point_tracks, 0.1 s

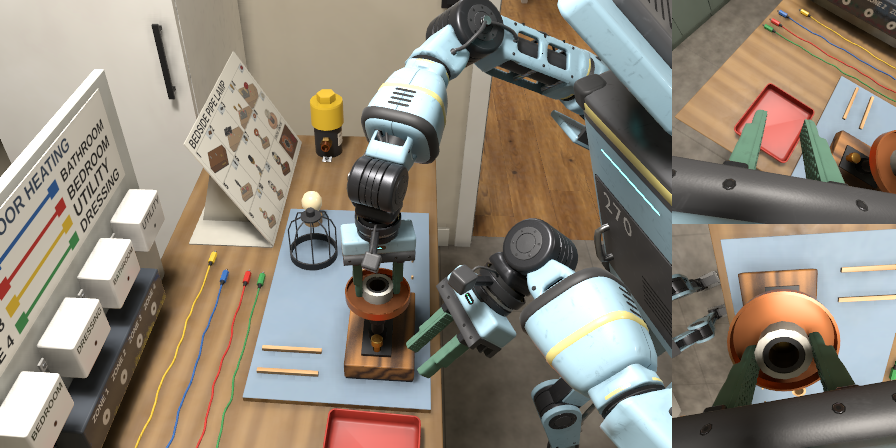R 68 103 1044, 4 77 64, -100 7 -3, 50. L 117 177 855, -65 68 33, -25 -61 75, 35. Base. Camera 927, -4 -77 -64
0: (376.9, 229.8, 0.967)
1: (397.8, 283.8, 1.045)
2: (355.3, 287.1, 1.043)
10: (487.2, 297.3, 0.815)
11: (414.9, 339.3, 0.876)
12: (429.3, 370.5, 0.834)
base: (0.000, 0.000, 0.000)

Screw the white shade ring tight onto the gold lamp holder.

0: (376.6, 230.0, 0.967)
1: (393.9, 283.4, 1.046)
2: (358.2, 288.2, 1.040)
10: (487.2, 297.8, 0.815)
11: (414.9, 339.7, 0.876)
12: (429.2, 370.9, 0.834)
